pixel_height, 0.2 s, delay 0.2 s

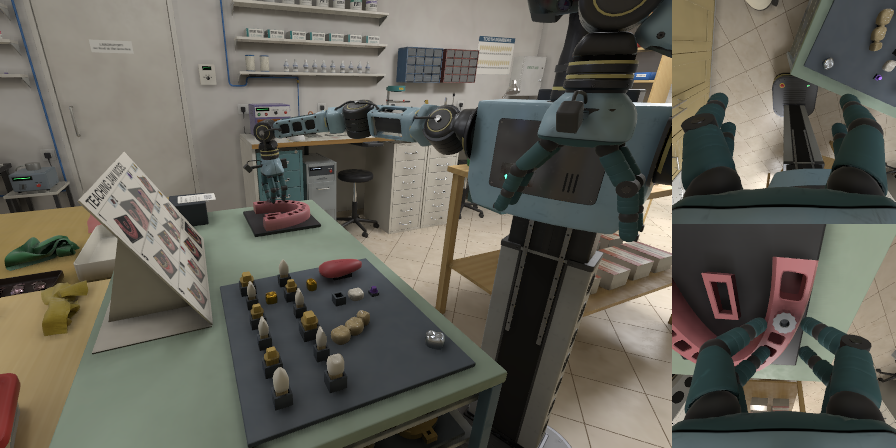R -207 354 1138, 7 100 4, -47 0 88, 34, tips 18 -25 131, 19 25 131, -19 25 131, -19 -25 131. L 275 138 392, 0 100 0, -69 0 72, 112, tips 19 66 131, 19 -66 131, -19 -66 131, -19 66 131. Base. Camera 418, 0 37 93, 100 0 0

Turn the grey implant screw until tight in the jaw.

R275195064500500500472t500508499i500492499m500493500r500508499 L563209280500500500500 B500500500
